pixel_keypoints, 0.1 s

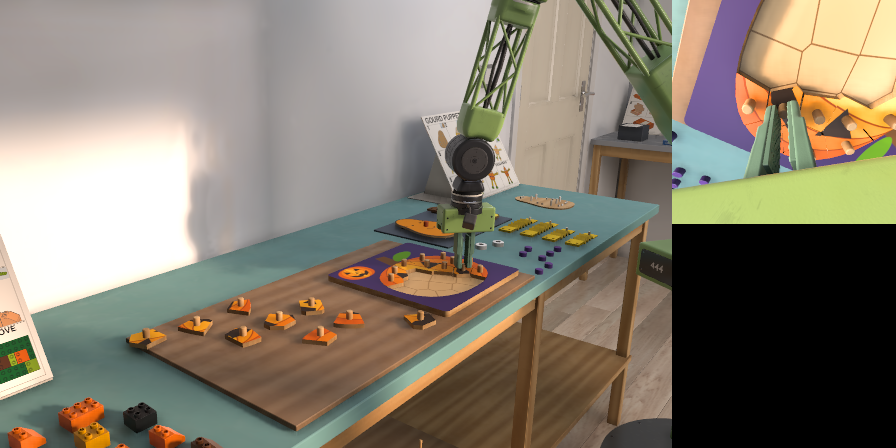R 271 96 1380, 0 96 27, -99 4 -15, 11. Base. Camera 497, 0 -96 -28

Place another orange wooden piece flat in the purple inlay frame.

R628485500635565501615567499 B500500500
